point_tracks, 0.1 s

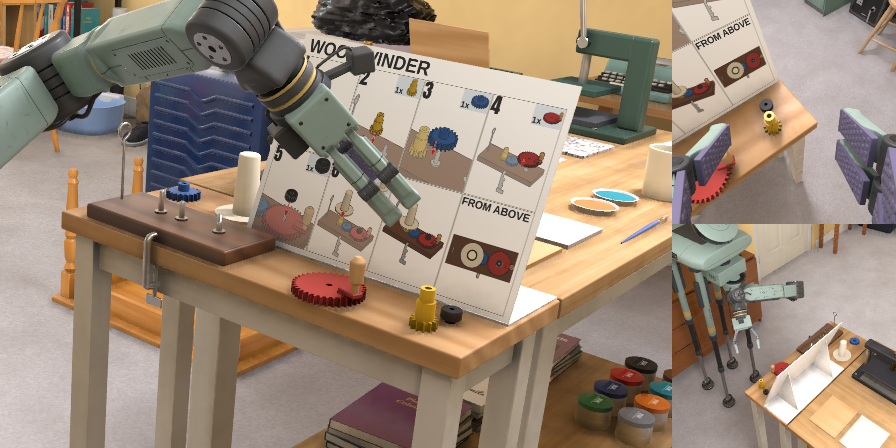R 49 -39 1117, 60 62 50, 31 39 -87, 84. Base. Camera 467, 10 -95 -29
0: (311.6, 110.6, 1.058)
1: (364.1, 169.7, 1.162)
2: (398.1, 204.4, 1.072)
base: (0.000, 0.000, 0.000)

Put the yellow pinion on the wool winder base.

0: (332.8, 136.8, 1.096)
1: (384.4, 187.4, 1.201)
2: (425.0, 217.4, 1.111)
